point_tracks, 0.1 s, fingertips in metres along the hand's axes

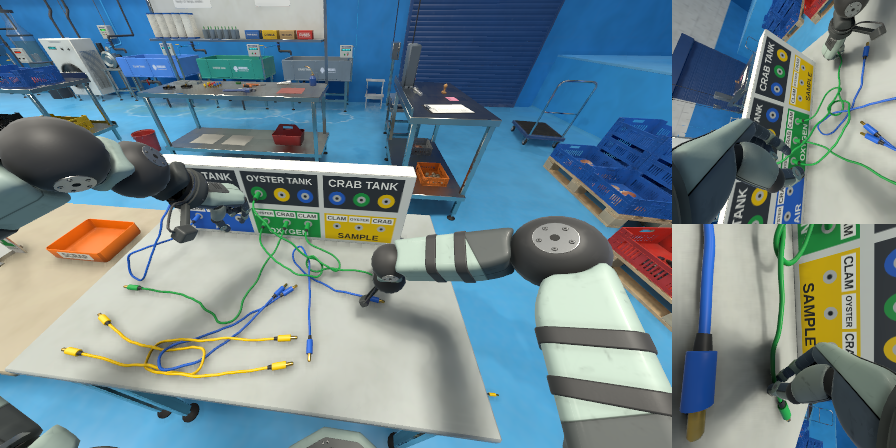R 155 149 669, 46 54 70, -29 -66 70, 0, tips 13 33 106, 13 46 106, 5 38 53, -8 36 47. L -214 -1 472, -18 61 77, -67 49 -55, 11, tips 13 -23 104, 13 -56 105, 5 -36 62, -8 -34 55. Base. Head 7 41. Camera 1369, 0 -75 -66
0: (373.2, 255.3, 0.585)
1: (388.5, 275.7, 0.662)
2: (385.5, 270.3, 0.676)
3 thumb: (0.013, 0.033, 0.106)
4 index: (0.013, 0.046, 0.106)
5 middle: (0.005, 0.038, 0.053)
6 ring: (-0.008, 0.036, 0.047)
10: (221.7, 178.8, 0.379)
11: (226.7, 226.0, 0.463)
12: (240.2, 218.8, 0.480)
13 thumb: (0.013, -0.023, 0.104)
14 index: (0.013, -0.056, 0.105)
15 middle: (0.005, -0.036, 0.062)
16 ring: (-0.008, -0.034, 0.055)
base: (0.000, 0.000, 0.000)
head: (0.116, 0.723)

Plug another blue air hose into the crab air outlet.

0: (373.4, 255.4, 0.584)
1: (388.6, 275.8, 0.662)
2: (385.6, 270.3, 0.676)
3 thumb: (0.016, 0.060, 0.093)
4 index: (0.019, 0.019, 0.092)
10: (229.0, 196.1, 0.382)
11: (234.2, 235.7, 0.473)
12: (248.3, 229.6, 0.486)
13 thumb: (0.012, -0.023, 0.104)
16 ring: (-0.008, -0.033, 0.055)
